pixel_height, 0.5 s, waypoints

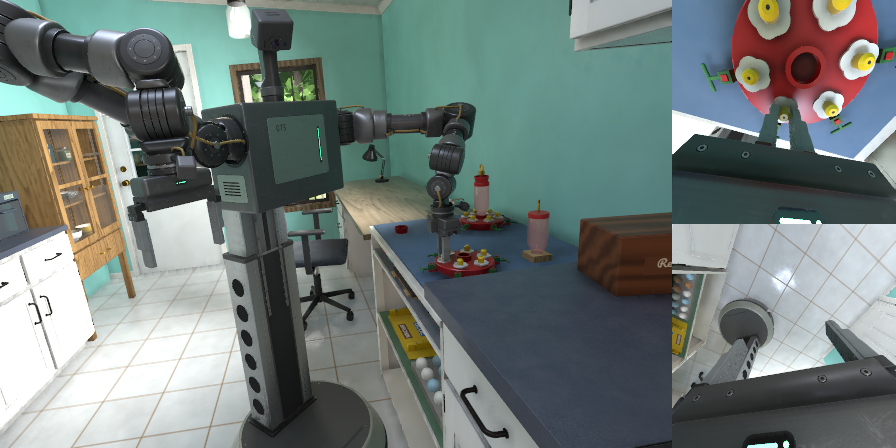R -259 172 596, 0 100 0, -63 0 -77, 110. L 285 412 1100, 0 100 0, 22 0 -97, 16. Base. Camera 481, -2 25 97, 100 10 0

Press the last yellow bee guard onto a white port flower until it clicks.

R186246310500500500500 L443253071500500500484 B500500500
